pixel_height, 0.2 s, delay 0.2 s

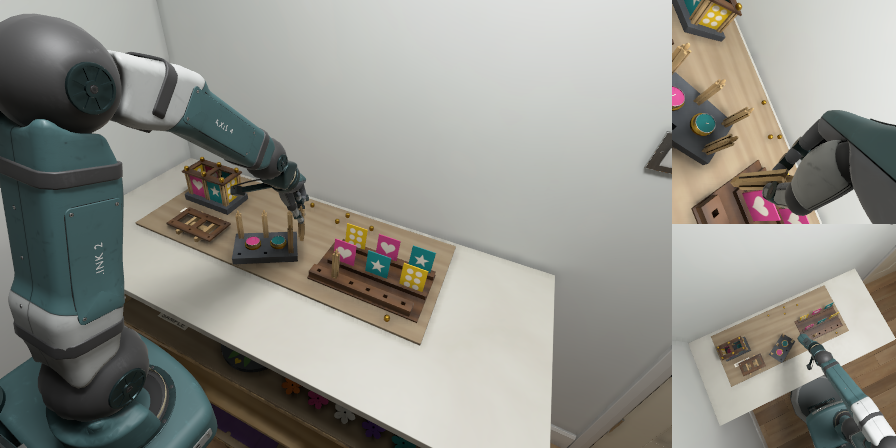R -59 521 698, 26 96 -3, 12 0 99, 3, tips 15 32 124, 16 56 125, 7 44 63. Base. Camera 724, 3 62 79, 100 -4 0

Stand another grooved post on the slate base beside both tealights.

R267216161500479501497t501512496i502488495m500500500 B500500500
